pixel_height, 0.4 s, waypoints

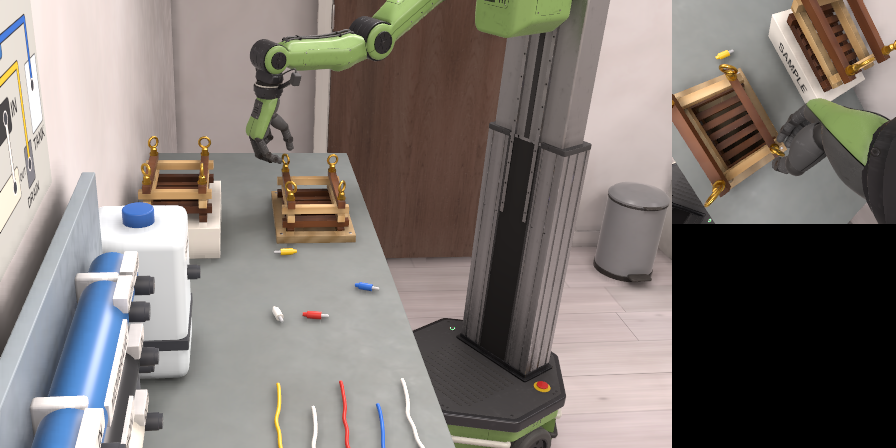R -95 647 1715, 48 81 32, -68 58 -45, 24, tips 15 27 125, 23 66 126, 6 66 125, -10 40 66. Base. Camera 784, 2 43 90, 100 -5 0

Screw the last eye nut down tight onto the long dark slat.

R285151137498394500501t500500500i500500500m500500500r500500499 B500500500
